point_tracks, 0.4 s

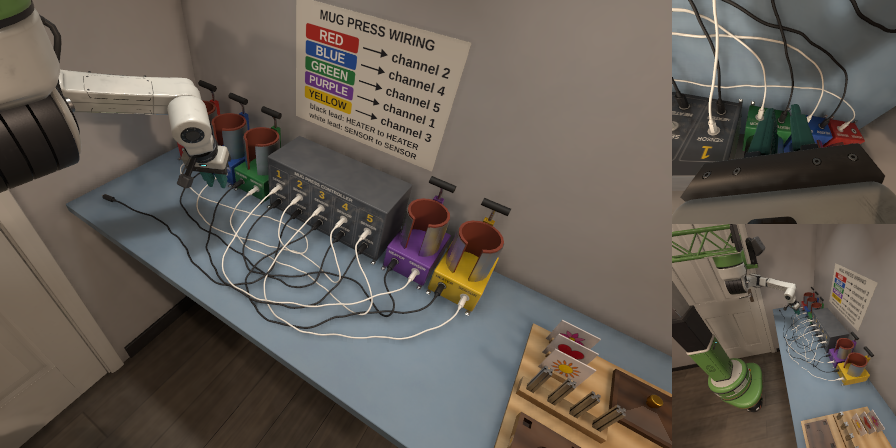R -304 -111 966, -4 43 90, -99 -11 1, 22. Base. Camera 736, 8 -72 -69
0: (203.1, 151.7, 0.858)
1: (224.3, 180.6, 0.966)
2: (208.1, 178.8, 0.967)
base: (0.000, 0.000, 0.000)

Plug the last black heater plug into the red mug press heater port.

0: (170.8, 148.6, 0.863)
1: (187.1, 174.3, 0.977)
2: (169.8, 177.2, 0.963)
